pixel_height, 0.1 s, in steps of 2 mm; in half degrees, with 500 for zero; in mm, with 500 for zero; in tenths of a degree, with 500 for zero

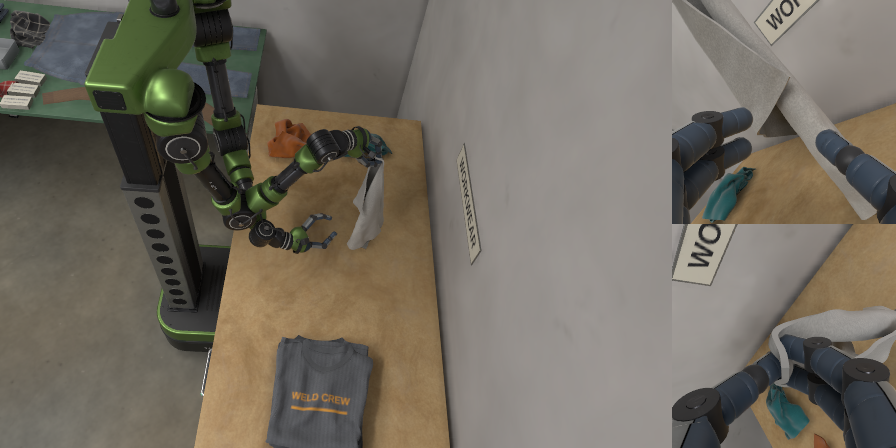R 246 1150 1054, 63 75 20, -52 60 -60, 0, tips 0 -6 146, 12 4 147, -12 5 147. L 122 1405 956, 88 -10 47, 40 68 -61, 43, tips 0 31 146, 12 -29 147, -12 -29 147. Base. Camera 2432, 8 82 57, 99 -10 0

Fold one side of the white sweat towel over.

R376157641t500530481i500476486m500477487 L334223517494494490501t500500500i500500500m500500500 B500500500
